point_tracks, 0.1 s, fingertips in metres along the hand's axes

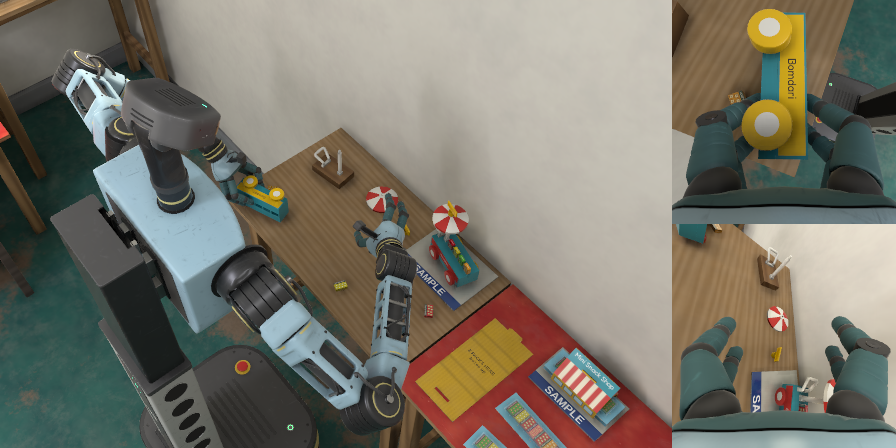R 100 -7 1742, -10 -45 89, 60 -74 -31, 99, tips 19 -58 131, 19 58 132, -19 58 132, -19 -58 132. L -219 -76 1952, 56 71 42, -52 70 -49, 33, tips 19 24 130, 19 -25 131, -19 -25 130, -19 24 130. Base. Camera 1578, -2 -58 -81
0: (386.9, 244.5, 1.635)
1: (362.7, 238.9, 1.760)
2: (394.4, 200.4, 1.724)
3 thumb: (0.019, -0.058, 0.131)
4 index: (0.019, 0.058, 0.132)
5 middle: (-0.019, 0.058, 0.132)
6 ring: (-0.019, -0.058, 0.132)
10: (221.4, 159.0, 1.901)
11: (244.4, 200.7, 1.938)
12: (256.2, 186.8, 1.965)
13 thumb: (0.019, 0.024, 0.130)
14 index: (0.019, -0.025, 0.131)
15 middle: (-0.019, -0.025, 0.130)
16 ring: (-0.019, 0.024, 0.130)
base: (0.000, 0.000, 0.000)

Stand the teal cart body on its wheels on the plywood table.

0: (381.5, 240.7, 1.650)
1: (360.8, 233.0, 1.776)
2: (384.1, 191.8, 1.725)
4 index: (0.019, 0.058, 0.131)
5 middle: (-0.019, 0.058, 0.131)
6 ring: (-0.019, -0.058, 0.131)
10: (225.4, 153.9, 1.886)
11: (249.5, 194.6, 1.926)
12: (258.1, 184.8, 1.945)
13 thumb: (0.019, -0.005, 0.117)
14 index: (0.019, 0.019, 0.105)
15 middle: (-0.019, 0.018, 0.106)
16 ring: (-0.019, -0.018, 0.106)
